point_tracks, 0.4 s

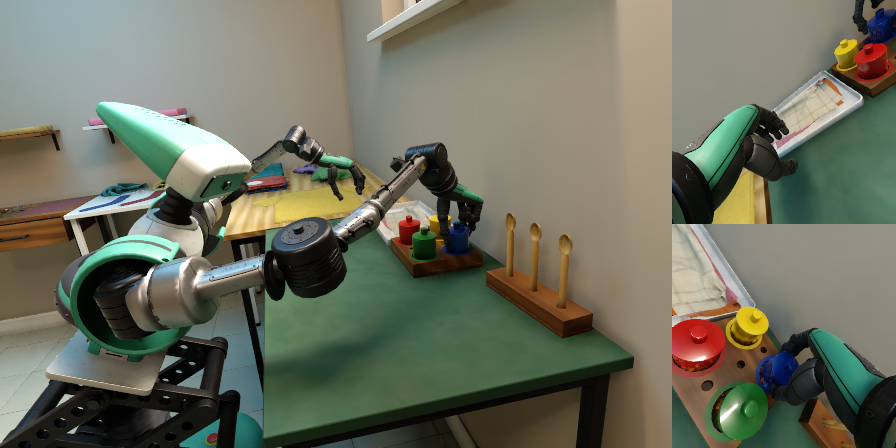R 272 22 902, 11 94 32, 81 -27 52, 45, tips 15 17 125, 24 76 125, 6 77 125, -10 43 56, -22 42 51. L 40 -91 1170, 29 90 33, -95 31 -1, 41, tips 14 -19 124, 21 -75 125, 4 -75 126, -13 -75 122, -28 -77 109. Base. Camera 1189, -11 -94 -31
0: (454.3, 181.1, 0.863)
1: (445.4, 236.9, 0.885)
2: (464.0, 228.8, 0.919)
3: (0.015, 0.017, 0.125)
4: (0.024, 0.076, 0.125)
5: (0.006, 0.077, 0.125)
6: (-0.010, 0.043, 0.056)
7: (-0.022, 0.042, 0.051)
10: (336.9, 153.1, 1.131)
11: (338.7, 195.4, 1.170)
12: (358.4, 189.0, 1.170)
13: (0.014, -0.019, 0.124)
14: (0.021, -0.075, 0.125)
15: (0.004, -0.075, 0.126)
16: (-0.013, -0.075, 0.122)
17: (-0.028, -0.077, 0.109)
base: (0.000, 0.000, 0.000)

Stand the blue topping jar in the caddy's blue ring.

0: (454.4, 181.1, 0.863)
1: (445.5, 236.9, 0.885)
2: (464.2, 228.7, 0.919)
3: (0.014, 0.016, 0.125)
4: (0.024, 0.077, 0.126)
5: (0.005, 0.078, 0.125)
6: (-0.010, 0.042, 0.056)
10: (336.8, 153.1, 1.131)
11: (338.7, 195.4, 1.170)
12: (358.5, 189.0, 1.170)
13: (0.015, -0.019, 0.124)
15: (0.004, -0.074, 0.126)
17: (-0.028, -0.076, 0.109)
